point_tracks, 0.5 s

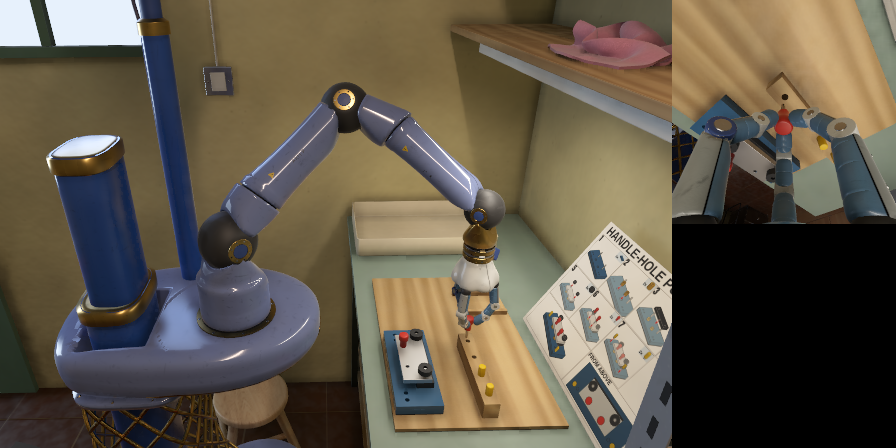R 278 196 1019, 1 89 45, 38 42 -83, 14, tips 0 -15 145, 12 7 146, -13 8 146. Base. Camera 744, -1 -89 -45
0: (475.0, 268.4, 0.964)
1: (463.6, 312.6, 1.032)
2: (473.3, 321.9, 1.005)
3: (0.000, -0.015, 0.145)
4: (0.012, 0.007, 0.146)
5: (-0.013, 0.008, 0.146)
base: (0.000, 0.000, 0.000)

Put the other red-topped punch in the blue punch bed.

0: (431.9, 276.7, 0.904)
1: (423.3, 325.8, 0.965)
2: (430.8, 331.0, 0.950)
3: (0.000, -0.001, 0.138)
4: (-0.005, -0.003, 0.135)
5: (0.004, -0.002, 0.135)
